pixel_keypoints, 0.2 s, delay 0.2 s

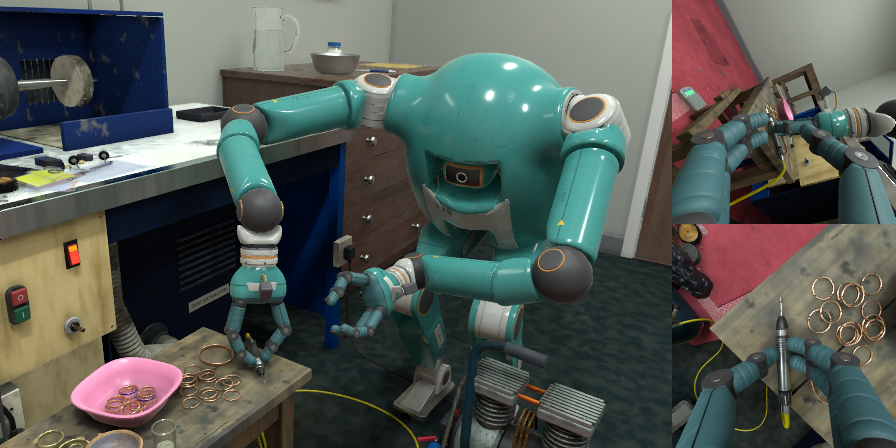R -129 212 950, -3 100 6, -95 -1 -32, 9, tips 0 -14 144, 12 11 146, -12 13 147. L 4 153 996, -66 25 -71, -32 -95 -4, 34, tips 0 26 145, 12 -25 147, -12 -25 147. Camera 996, 3 -94 -33

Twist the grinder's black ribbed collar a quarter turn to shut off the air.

R419585499424693498413694500t500513495i500490496m500488495 L544597500496608500506656500t500501500i500500500m500499500
